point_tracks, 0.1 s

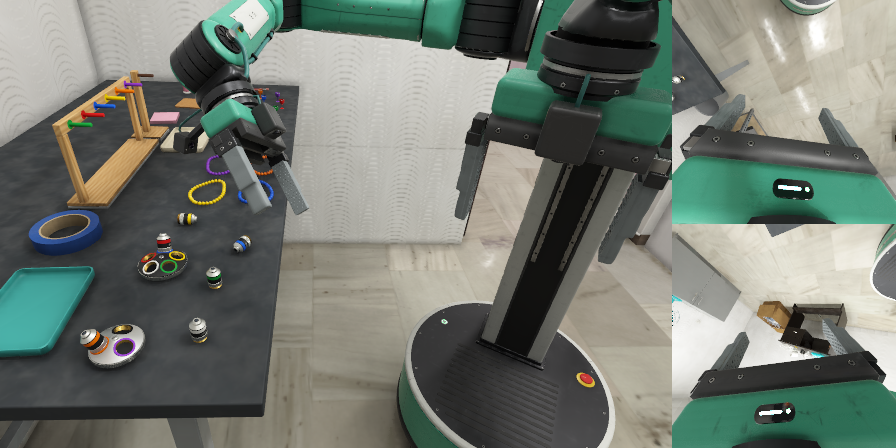R -67 -26 500, 46 88 -11, 28 -2 96, 110. L 173 0 362, -4 83 56, 87 31 -39, 110. Camera 471, 4 -83 -56
0: (237.1, 118.0, 0.513)
1: (255.3, 200.2, 0.437)
2: (299.2, 203.4, 0.562)
10: (582.7, 84.0, 0.295)
11: (615.3, 247.0, 0.337)
12: (458.9, 201.5, 0.388)

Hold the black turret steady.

0: (228.2, 118.7, 0.520)
1: (245.6, 216.0, 0.472)
2: (278.3, 200.1, 0.598)
10: (583.5, 83.2, 0.295)
11: (615.9, 246.5, 0.336)
12: (459.2, 201.0, 0.387)
